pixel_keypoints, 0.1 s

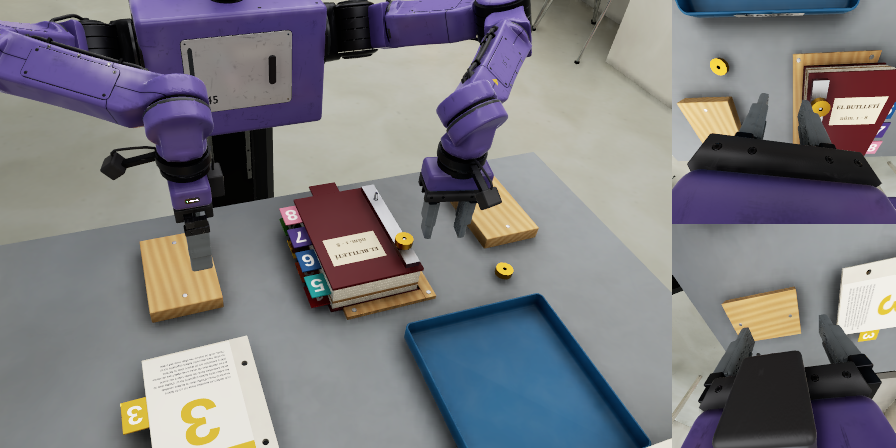R -202 18 833, -6 73 68, 32 66 -68, 94. L 170 5 917, -6 73 68, -99 3 -12, 43. Base. Camera 726, 6 -73 -68

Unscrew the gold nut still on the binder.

R350418500354479500366558500 L599398481566480498604501469 B500500500
